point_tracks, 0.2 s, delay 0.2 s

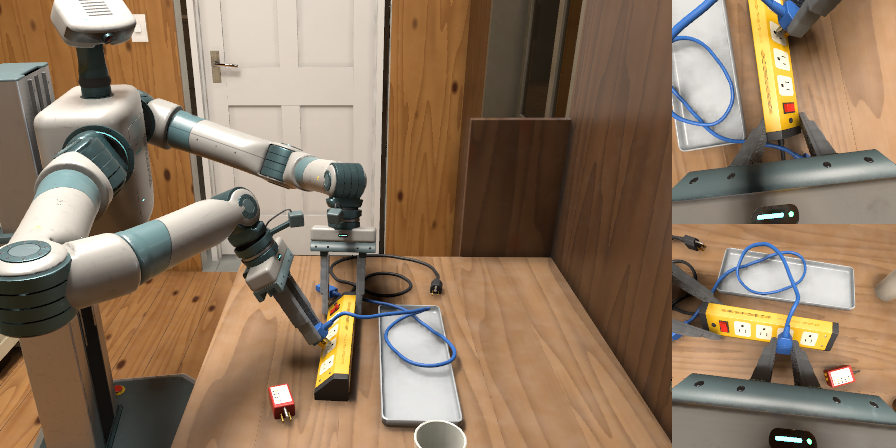R -40 189 1068, 50 81 31, -7 39 -92, 26. L 12 171 1219, -2 100 10, -100 -3 7, 56. Camera 666, -1 -92 -40
0: (276.3, 276.7, 1.032)
1: (313.6, 322.5, 1.089)
2: (310.8, 336.9, 1.047)
10: (342.5, 248.7, 1.208)
11: (322.6, 306.7, 1.222)
12: (359.8, 308.1, 1.217)

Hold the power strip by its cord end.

0: (281.0, 280.5, 1.035)
1: (317.2, 330.0, 1.080)
2: (316.0, 336.3, 1.062)
10: (342.3, 248.8, 1.208)
11: (325.0, 306.9, 1.222)
12: (357.2, 308.1, 1.217)
